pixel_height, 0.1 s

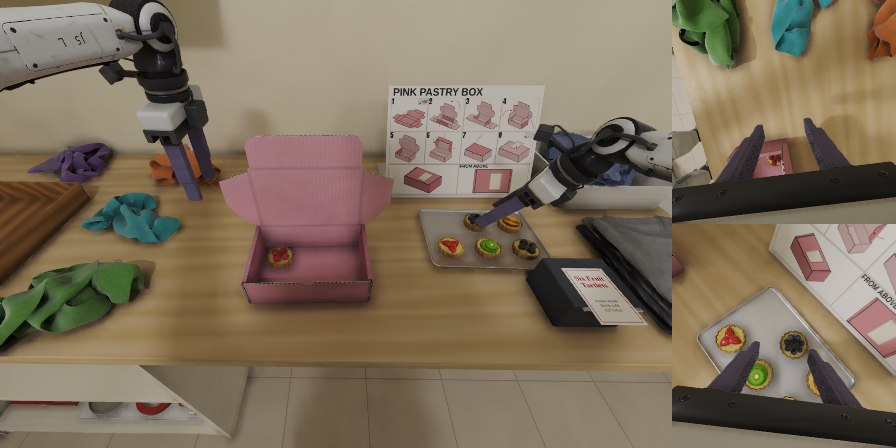R 367 431 492, -32 88 35, 75 1 66, 78. L -270 320 459, -4 100 1, 1 -1 100, 64. Base. Camera 504, 0 69 73, 100 0 0

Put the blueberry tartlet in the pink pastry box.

R494211070501501499500 L200182184500500500500 B500500500
